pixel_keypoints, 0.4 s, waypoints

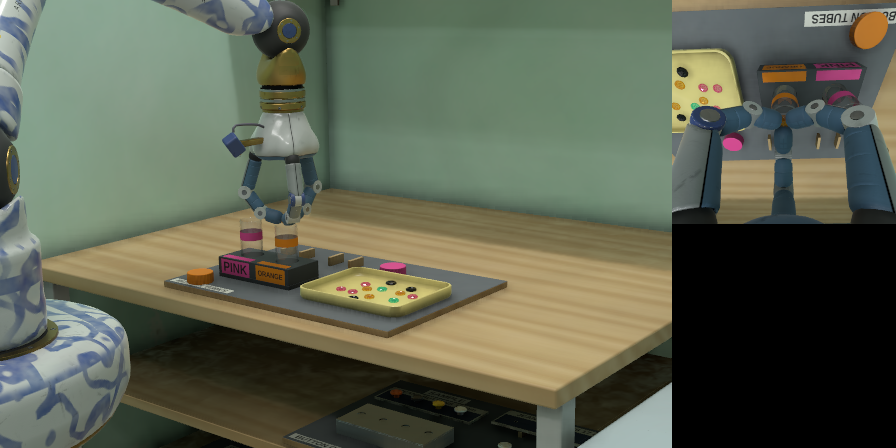R -66 -1 1475, 2 98 22, -31 -20 93, 6, tips 0 -11 132, 10 5 132, -10 5 132. Base. Camera 406, -3 -98 -22

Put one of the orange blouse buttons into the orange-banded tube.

R447362499451501498449493501t500498500i502501500m498501500
